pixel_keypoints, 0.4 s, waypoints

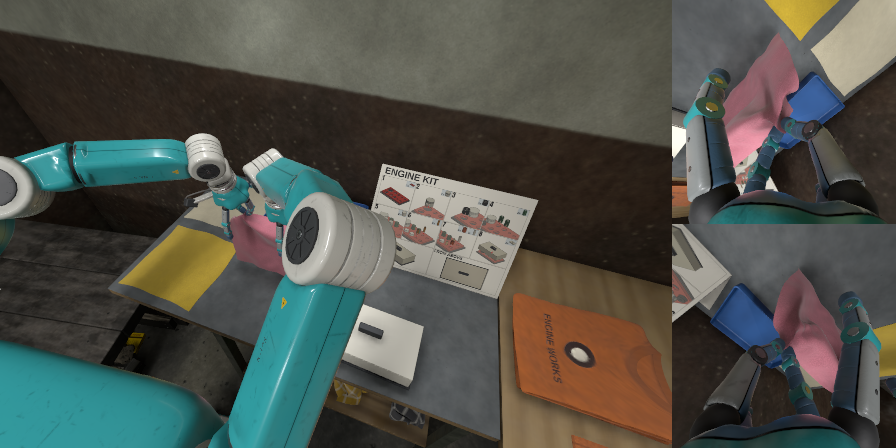R -107 2 744, 8 44 89, -96 -21 19, 0, tips 0 -8 126, 76 0 122, 0 4 127, -81 0 120. L -233 -35 775, 8 43 90, -93 -30 23, 0, tips 0 5 124, 75 0 122, 0 -8 126, -82 0 120. Base. Camera 782, 3 -69 -72

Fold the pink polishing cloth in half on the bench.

R438494505452534498445530498t500519489i500500500m500476487r497500498 L384471504397508499407512496t500487492i501500500m500523485r497500498 B500500500
